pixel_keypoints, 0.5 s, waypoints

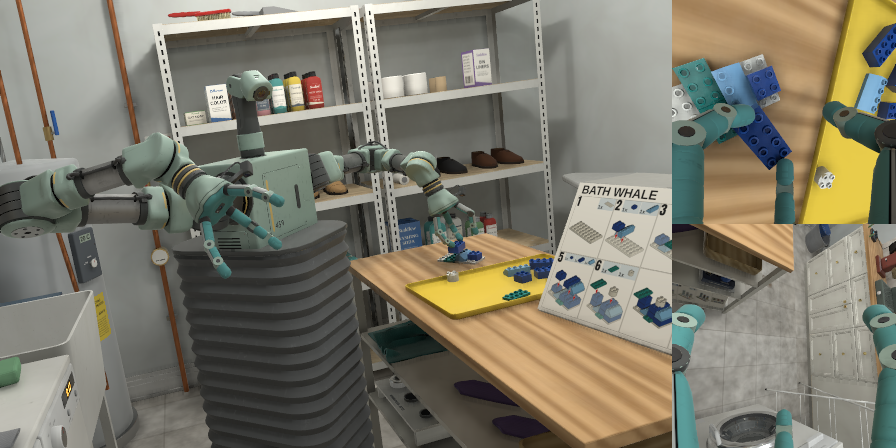R -129 24 988, 77 59 -26, -23 -13 -96, 142, tips 0 -82 147, 71 41 147, -71 41 147. L 365 39 1729, 48 87 -5, 72 -43 -54, 67, tips 0 47 147, 34 -18 147, -35 -19 147. Base. Camera 501, -13 -97 -19

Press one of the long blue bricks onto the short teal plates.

R372458500438527500404511500 L602464538629510533612522534t500500500i490502498m510501498 B500500500
